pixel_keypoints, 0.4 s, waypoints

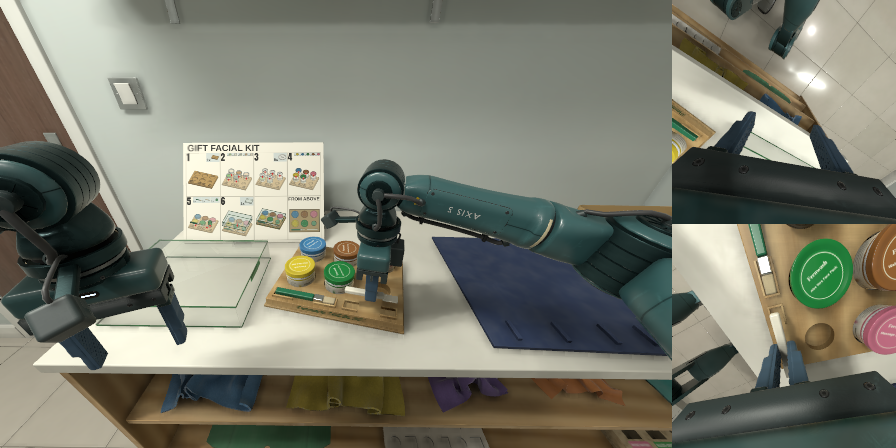R 66 125 438, 0 87 50, 23 -48 84, 11. L -246 150 293, -1 87 49, -93 17 -33, 77. Base. Camera 399, 0 -87 -49

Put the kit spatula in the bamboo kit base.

R541522518533609515535595505 L256566500256697501348659499 B500500500
